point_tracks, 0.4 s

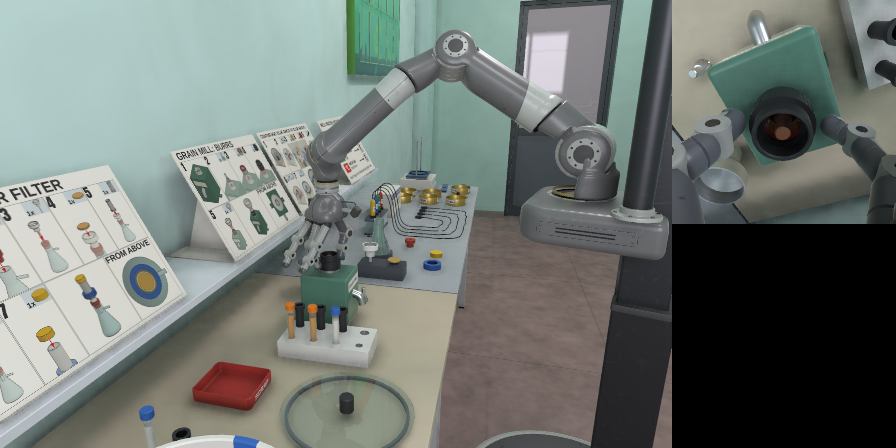R -18 88 1276, 2 96 27, -67 22 -71, 66, tips 0 -46 176, 30 123 158, 0 43 178, -30 125 157. Camera 1397, -2 -96 -28
0: (326.9, 212.2, 1.243)
1: (338.8, 252.0, 1.306)
2: (316.8, 260.6, 1.245)
3: (0.000, -0.046, 0.176)
4: (0.030, 0.123, 0.158)
5: (0.000, 0.043, 0.178)
6: (-0.030, 0.125, 0.157)

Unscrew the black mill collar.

0: (327.0, 213.4, 1.243)
1: (336.9, 253.8, 1.302)
2: (318.7, 261.0, 1.251)
3: (0.000, -0.039, 0.176)
4: (0.030, 0.125, 0.157)
5: (0.000, 0.034, 0.178)
